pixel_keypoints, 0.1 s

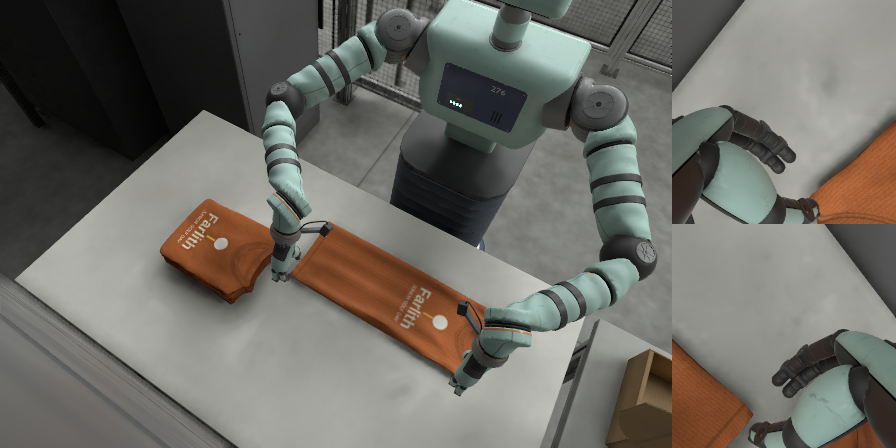R -102 97 1050, 16 26 95, -50 85 -15, 34, tips 12 16 105, 18 63 106, 4 63 106. L 260 297 933, 16 25 96, 51 -85 14, 34, tips 13 -16 104, 18 -62 105, 3 -63 105. Base. Camera 1028, 2 -53 -85

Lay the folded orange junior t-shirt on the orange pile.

R444545497463544498451579496t500494500i500505500m500505500 L631711502631689502615728501t500506500i500493500m500494500 B500500500
